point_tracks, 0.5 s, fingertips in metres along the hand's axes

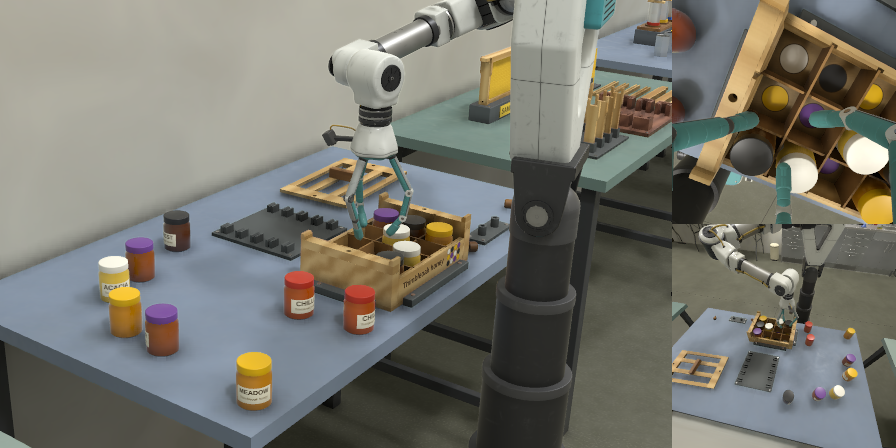R 65 8 1818, -2 93 37, 63 -28 72, 55, tips 0 -34 199, 30 17 199, -30 17 199. Base. Camera 800, 3 -93 -37
0: (372.4, 166.0, 1.774)
1: (357.6, 233.1, 1.791)
2: (382.3, 221.7, 1.846)
3 thumb: (0.000, -0.034, 0.199)
4 index: (0.030, 0.017, 0.199)
5 middle: (-0.030, 0.017, 0.199)
base: (0.000, 0.000, 0.000)

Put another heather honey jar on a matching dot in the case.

0: (294.7, 187.4, 1.676)
1: (278.0, 257.7, 1.695)
2: (308.9, 246.0, 1.746)
3 thumb: (0.000, -0.033, 0.199)
